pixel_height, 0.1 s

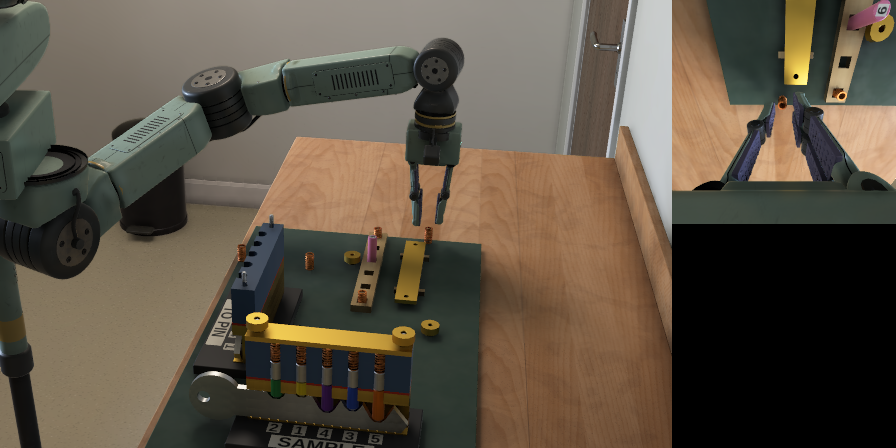R 161 675 1431, -1 100 0, -99 -1 14, 23. Base. Camera 744, 1 44 90, 100 -2 0

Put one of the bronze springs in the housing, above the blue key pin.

R428212066500500499500 B500500500
